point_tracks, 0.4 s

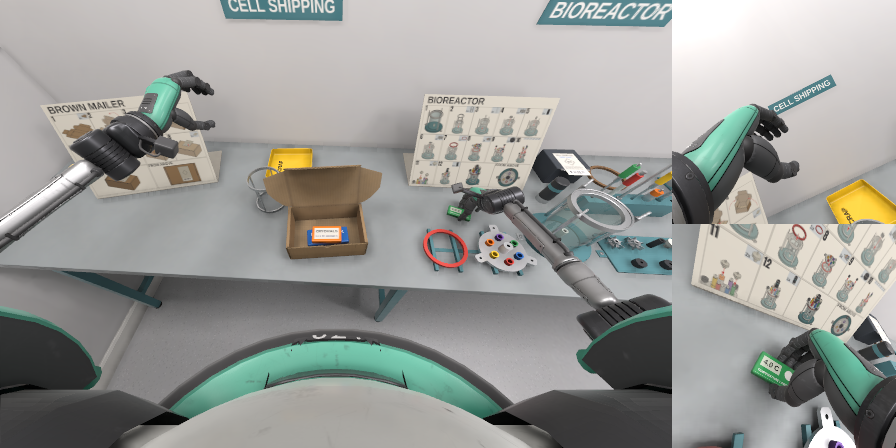R 431 -44 766, -3 52 86, 41 -78 48, 36, tips 15 16 124, 21 67 126, 4 67 125, -12 66 122, -27 63 109. L -288 -262 503, 32 -28 91, -6 95 31, 50, tips 15 -15 124, 21 -79 125, 4 -80 125, -12 -80 121, -28 -82 109. Base. Head 0 54. Camera 626, 0 -56 -83
0: (481.9, 187.2, 0.663)
1: (460.0, 216.3, 0.753)
2: (462.3, 204.1, 0.779)
3: (0.015, 0.016, 0.124)
4: (0.021, 0.067, 0.126)
5: (0.004, 0.067, 0.125)
6: (-0.012, 0.066, 0.122)
7: (-0.027, 0.063, 0.109)
10: (149.7, 93.4, 0.394)
11: (208.7, 123.3, 0.514)
12: (204.9, 88.8, 0.492)
13: (0.015, -0.015, 0.124)
14: (0.021, -0.079, 0.125)
15: (0.004, -0.080, 0.125)
16: (-0.012, -0.080, 0.121)
17: (-0.028, -0.082, 0.109)
base: (0.000, 0.000, 0.000)
head: (0.000, 0.948)

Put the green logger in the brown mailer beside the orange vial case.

0: (485.2, 176.1, 0.610)
1: (461.8, 207.1, 0.703)
2: (463.2, 197.5, 0.722)
3: (0.015, 0.030, 0.122)
4: (0.021, 0.060, 0.124)
5: (0.004, 0.063, 0.124)
6: (-0.013, 0.064, 0.122)
10: (149.9, 93.3, 0.394)
11: (208.8, 123.3, 0.514)
12: (205.1, 88.8, 0.492)
